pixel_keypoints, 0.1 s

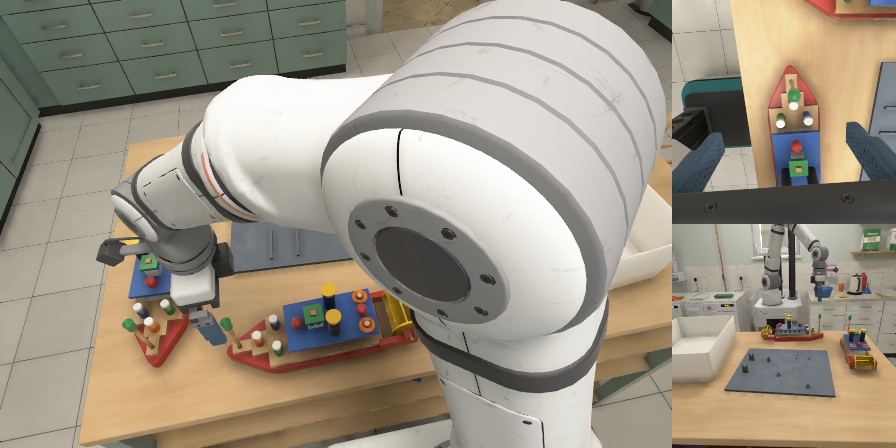R -176 111 617, 5 61 79, -20 -77 61, 110. Base. Camera 796, -5 -61 -79

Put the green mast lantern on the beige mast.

done
